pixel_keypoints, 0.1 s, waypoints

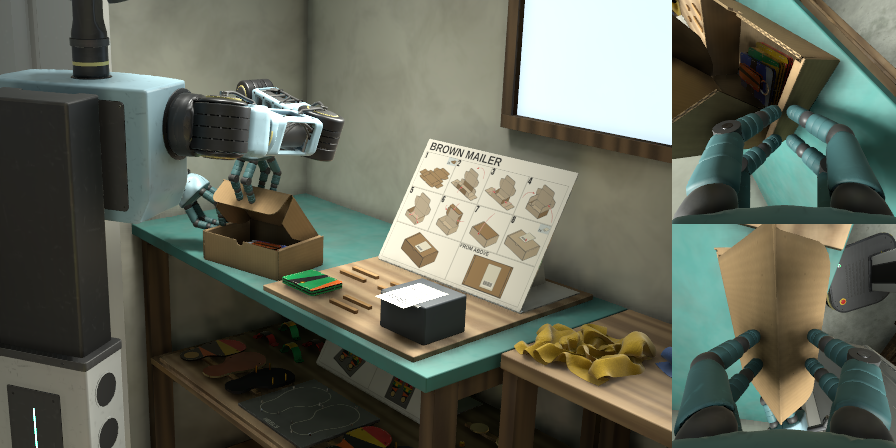R -179 -69 2135, -2 96 29, -63 21 -75, 48, tips 18 -32 131, 19 32 131, -19 32 131, -19 -33 131. L -272 -4 2255, 67 74 4, -70 62 35, 5, tips 19 11 131, 19 -10 131, -19 -10 131, -19 10 131. Base. Camera 1561, 2 -96 -28

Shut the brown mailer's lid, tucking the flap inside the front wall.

R413383496429451500413465507t500505499i500491499m500490498r500509499 L350445501382506501387499502t500500500i500522491m500499500r500499499
